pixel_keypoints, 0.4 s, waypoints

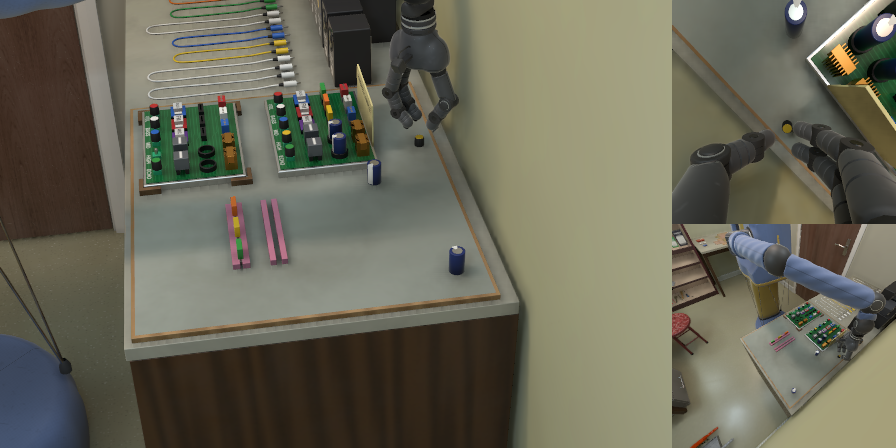R 155 -194 2022, 7 80 59, -81 -30 51, 21, tips 0 -23 177, 15 21 178, -15 21 178. Base. Camera 1112, -3 -81 -59

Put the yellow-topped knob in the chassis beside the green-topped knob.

R581279511592369512575361510t500500500i500500500m500500500
